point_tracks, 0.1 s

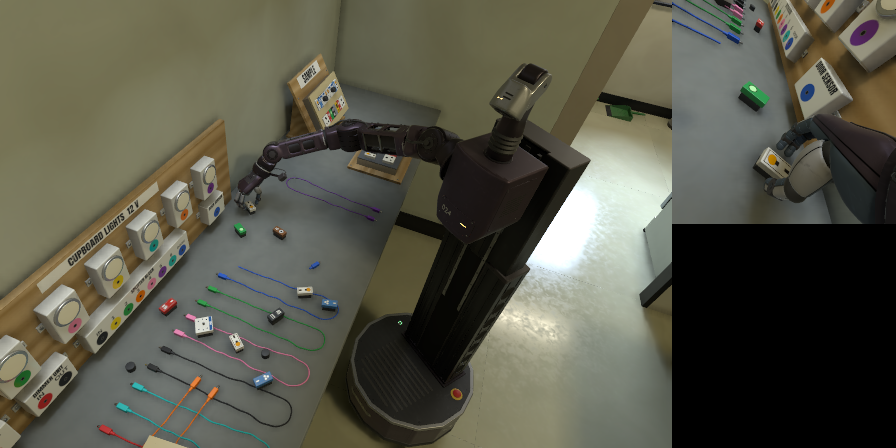R -294 -69 1451, -10 71 70, -83 33 -45, 36, tips 12 15 104, 20 64 105, 5 64 105, -8 34 55, -18 33 50. Base. Camera 1026, 10 -71 -70
0: (247.5, 175.3, 1.367)
1: (256.6, 200.5, 1.463)
2: (241.6, 205.5, 1.438)
3: (0.012, 0.015, 0.104)
4: (0.020, 0.064, 0.105)
5: (0.005, 0.064, 0.105)
6: (-0.008, 0.034, 0.055)
7: (-0.018, 0.033, 0.050)
base: (0.000, 0.000, 0.000)

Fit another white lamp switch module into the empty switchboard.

0: (247.7, 177.0, 1.372)
1: (254.4, 202.8, 1.464)
2: (244.1, 206.2, 1.447)
3: (0.012, 0.027, 0.104)
4: (0.020, 0.053, 0.105)
5: (0.005, 0.053, 0.105)
7: (-0.018, 0.033, 0.051)
